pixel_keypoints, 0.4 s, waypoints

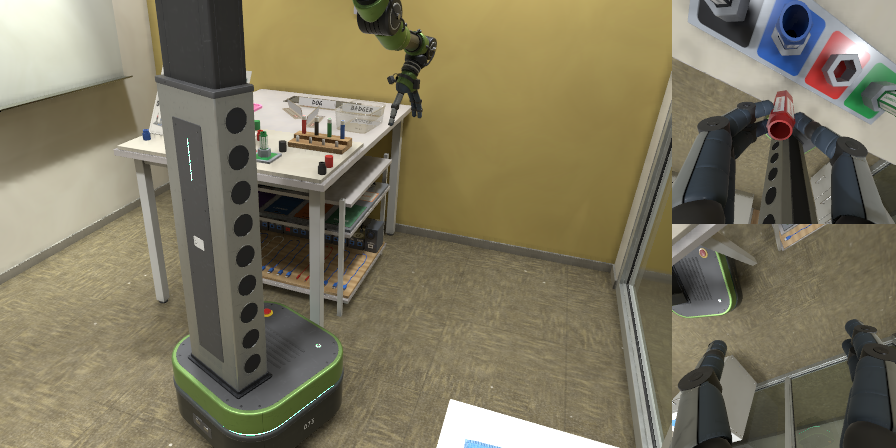R 233 -363 1805, -2 89 45, 68 -32 66, 126, tips 0 -75 146, 12 74 147, -12 74 147. L -419 -326 1905, -2 89 45, 100 1 3, 20, tips 0 17 145, 12 -20 146, -12 -19 146. Base. Camera 1437, 2 -89 -45

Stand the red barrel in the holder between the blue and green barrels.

R570286500 L402297515407346514401346515t500491497i500508498m500507498 B500500500
